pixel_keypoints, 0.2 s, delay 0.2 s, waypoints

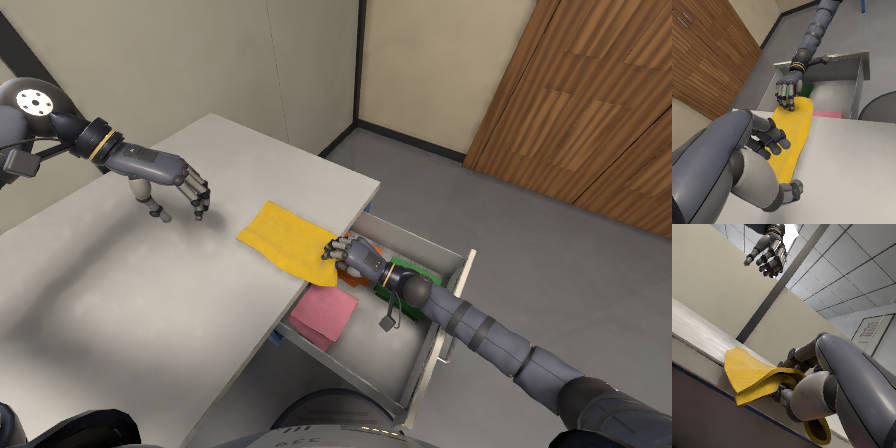R -15 85 672, -72 2 70, -49 -73 -48, 1, tips 17 43 121, 23 58 126, 4 58 125, -13 53 122, -27 54 109. L -282 -18 495, 3 72 70, -99 14 -10, 40, tips 15 -19 124, 21 -74 125, 4 -75 125, -13 -75 122, -28 -77 109. Base. Head 2 52. Camera 1397, 0 -62 -79

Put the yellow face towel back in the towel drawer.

R529538447494543458491537465t502522489i497482492m500491496r500499500l500501500 L312397501330487501361482500t499499500i500500500m500500500l500500500 B500500500
